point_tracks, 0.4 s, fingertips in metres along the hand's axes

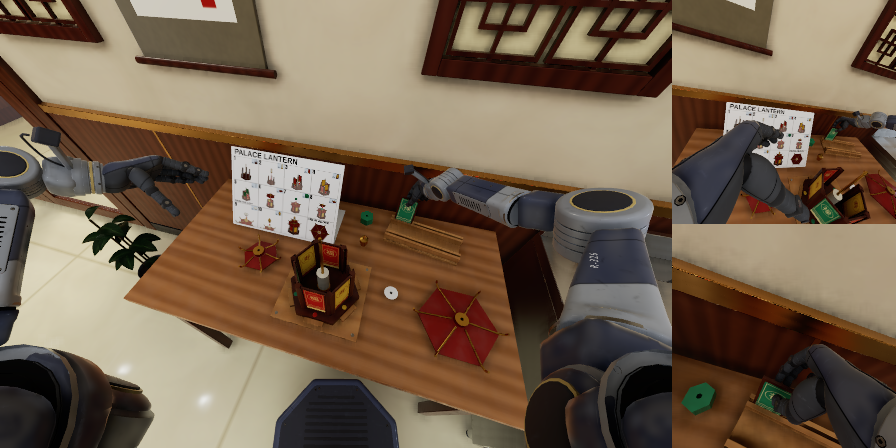R 266 -84 846, -28 51 81, 41 -70 58, 17, tips 15 31 124, 23 63 125, 7 64 125, -10 40 66, -22 38 59. L -319 -71 512, 78 48 40, -15 76 -63, 96, tips 15 12 123, 21 -106 124, 4 -106 125, -13 -107 122, -28 -104 102. Base. Camera 739, 0 -64 -77
0: (429.3, 177.5, 0.748)
1: (407.8, 203.1, 0.835)
2: (410.2, 196.4, 0.857)
3 thumb: (0.015, 0.031, 0.124)
4 index: (0.023, 0.063, 0.125)
5 middle: (0.007, 0.064, 0.125)
6 ring: (-0.010, 0.040, 0.066)
7 little: (-0.022, 0.038, 0.059)
10: (125.3, 157.6, 0.463)
11: (172.7, 209.8, 0.476)
12: (201.5, 173.5, 0.548)
13 thumb: (0.015, 0.012, 0.123)
14 index: (0.021, -0.106, 0.124)
15 middle: (0.004, -0.106, 0.125)
16 ring: (-0.013, -0.107, 0.122)
17 little: (-0.028, -0.104, 0.102)
base: (0.000, 0.000, 0.000)

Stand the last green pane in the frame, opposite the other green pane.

0: (429.4, 177.4, 0.748)
1: (408.2, 202.0, 0.838)
2: (409.9, 197.3, 0.853)
3 thumb: (0.015, 0.035, 0.124)
4 index: (0.024, 0.055, 0.125)
5 middle: (0.007, 0.056, 0.125)
6 ring: (-0.010, 0.040, 0.065)
7 little: (-0.021, 0.039, 0.059)
10: (125.2, 157.6, 0.463)
11: (172.7, 209.8, 0.475)
12: (201.5, 173.4, 0.548)
